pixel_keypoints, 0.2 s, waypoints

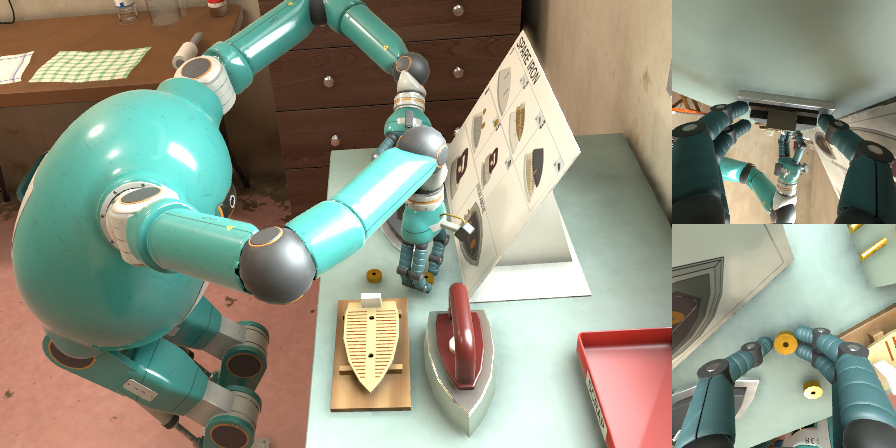R 146 83 1245, 10 80 59, -58 53 -62, 24, tips 0 -21 145, 12 19 146, -12 20 146. L 131 -74 1450, -7 96 -26, 100 5 -7, 76, tips 0 47 146, 12 -47 147, -12 -46 146. Base. Camera 830, -9 -80 -59

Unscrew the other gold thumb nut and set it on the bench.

R588486501594569496585582505t500509497i500493498m500493498 L571345490587437495549436494t500488499i500531495m500491500
